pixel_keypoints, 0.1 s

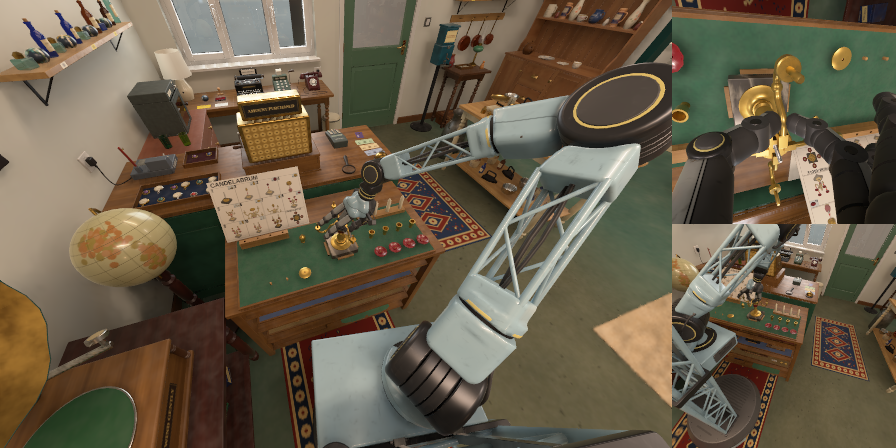R 49 16 895, -30 64 70, -91 4 -42, 2, tips 0 -14 175, 30 99 175, 0 11 177, -30 107 171. Base. Head -8 49. Camera 909, 0 -66 -75

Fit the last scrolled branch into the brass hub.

R521471506512502501510502507t500522489i500500500m500468481r500501499 E499500
